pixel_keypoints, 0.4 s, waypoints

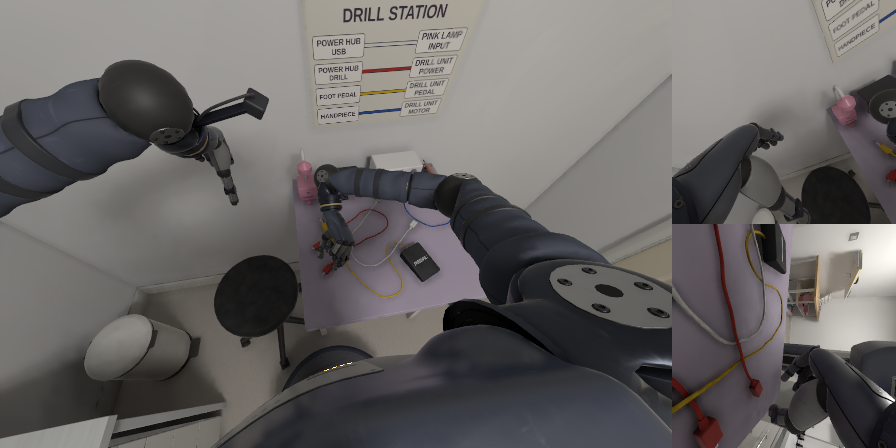R -20 100 615, -44 86 25, 78 50 -36, 23, tips 15 21 124, 15 73 126, 6 44 74, -10 40 66, -21 39 59. L -210 -91 444, 0 58 81, 36 76 -54, 96, tips 15 12 123, 21 -106 124, 4 -106 125, -13 -107 122, -28 -104 102. Camera 614, 0 -58 -81

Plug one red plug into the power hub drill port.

R512497505487547503496558508t500502501i500497500m500500500r500500500l500500500 L364344500
